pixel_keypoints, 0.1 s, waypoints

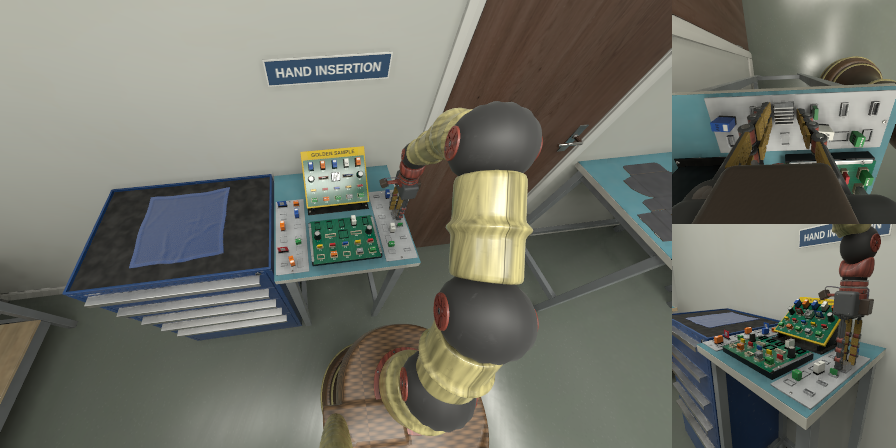R 240 -52 973, 0 55 83, 14 83 -55, 41. Camera 821, 0 -55 -84

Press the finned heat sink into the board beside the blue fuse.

R567449501559474495561485508
